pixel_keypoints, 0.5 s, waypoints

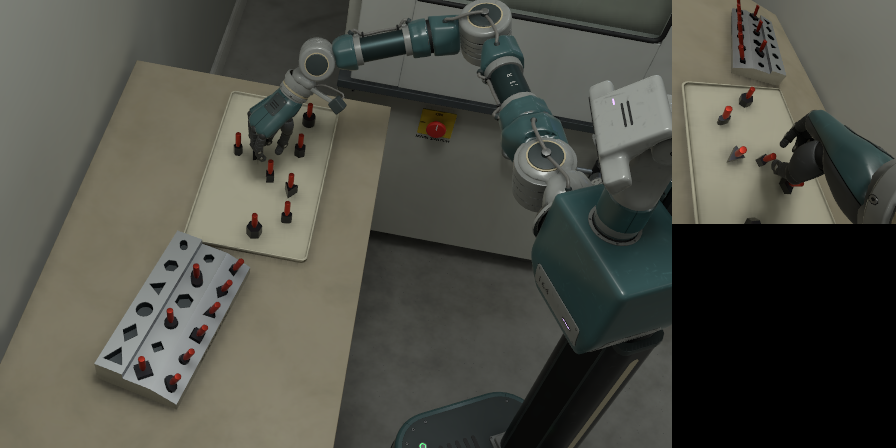R -133 -144 1776, -10 61 79, -81 40 -42, 11, tips 15 28 125, 15 65 125, 6 43 74, -10 40 66, -21 40 59. Base. Camera 2213, 10 -61 -79

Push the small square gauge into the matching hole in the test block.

R437350517439408516429414517t500500500i500500500m500500500r500500500l499500500 B500500500
